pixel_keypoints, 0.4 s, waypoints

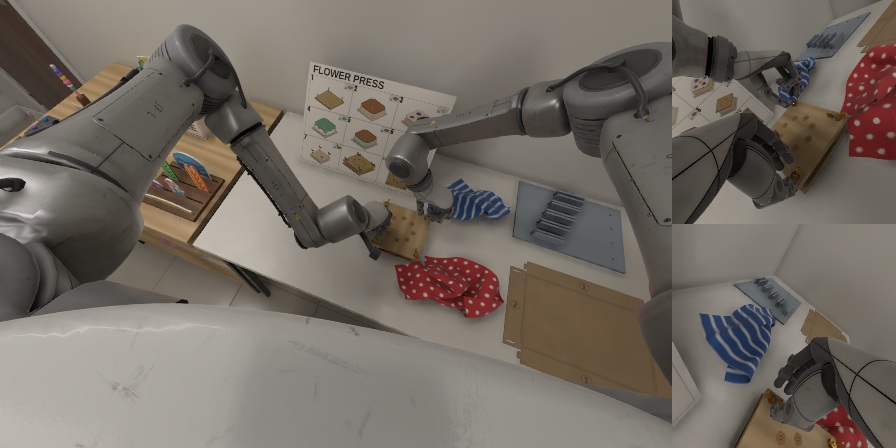R 263 -31 774, 0 47 88, 94 30 -16, 20, tips 16 32 135, 26 69 136, 6 69 135, -11 43 71. L 102 29 741, 1 48 88, -70 63 -34, 19, tips 16 -33 134, 26 -69 136, 7 -69 135, -11 -44 71. Base. Camera 735, 0 -47 -88

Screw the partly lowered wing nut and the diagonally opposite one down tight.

R605446501586480500597485502t500500500m500500500r500500499 L543482501532520503540510500t500500500i500500500m500501500r500500500 B500500500
